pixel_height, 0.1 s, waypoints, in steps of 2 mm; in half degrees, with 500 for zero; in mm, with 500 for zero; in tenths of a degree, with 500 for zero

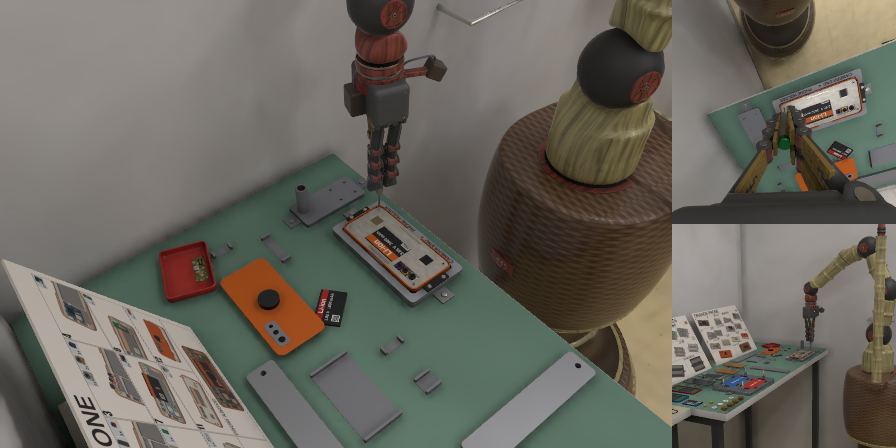R 42 619 699, 1 100 0, 33 0 -95, 10. Base. Camera 1567, -3 72 69, 100 4 0

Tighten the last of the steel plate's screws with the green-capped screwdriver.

R378172474500467500490 B500499500
